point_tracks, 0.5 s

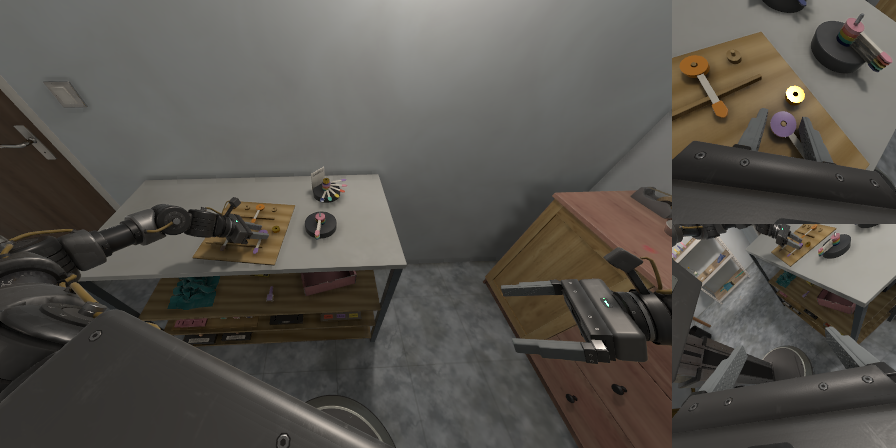R 307 155 383, -79 22 57, 43 -45 78, 110. L -270 28 810, 57 14 81, 64 55 -54, 45. Camera 630, 0 -70 -72
0: (621.2, 314.7, 0.315)
1: (523.3, 347.8, 0.332)
2: (508.1, 288.1, 0.434)
10: (228.8, 226.5, 0.713)
11: (264.5, 236.0, 0.793)
12: (256.4, 225.8, 0.828)

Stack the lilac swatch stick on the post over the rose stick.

0: (621.4, 314.8, 0.315)
1: (523.4, 347.9, 0.332)
2: (508.2, 288.2, 0.433)
10: (228.7, 226.6, 0.713)
11: (263.9, 235.5, 0.795)
12: (256.7, 226.4, 0.826)
